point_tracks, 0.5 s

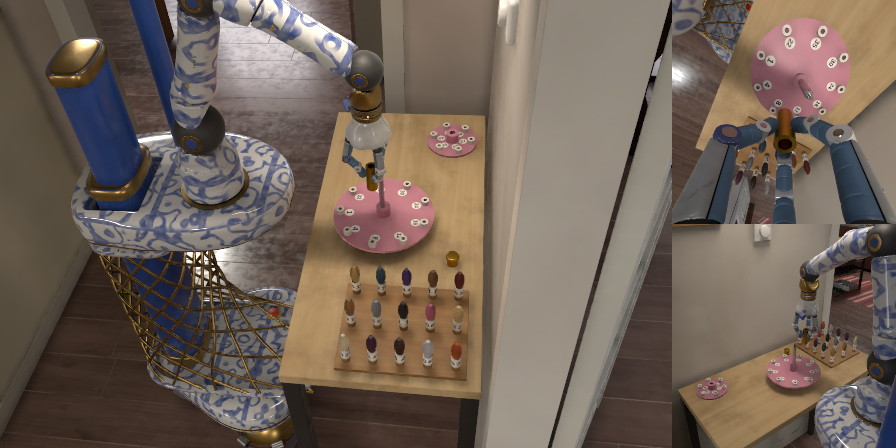R 73 -110 1521, 9 69 72, 99 1 -13, 17, tips 0 -15 146, 15 9 146, -15 9 146. Base. Camera 2070, -9 -68 -73
0: (366.7, 125.4, 1.435)
1: (361.0, 170.5, 1.524)
2: (378.8, 170.4, 1.519)
3: (0.000, -0.015, 0.146)
4: (0.015, 0.009, 0.146)
5: (-0.015, 0.009, 0.146)
base: (0.000, 0.000, 0.000)

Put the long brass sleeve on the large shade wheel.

0: (376.0, 103.7, 1.445)
1: (373.3, 149.9, 1.533)
2: (384.0, 148.7, 1.532)
3: (0.000, -0.001, 0.139)
4: (-0.003, -0.002, 0.136)
5: (0.003, -0.002, 0.136)
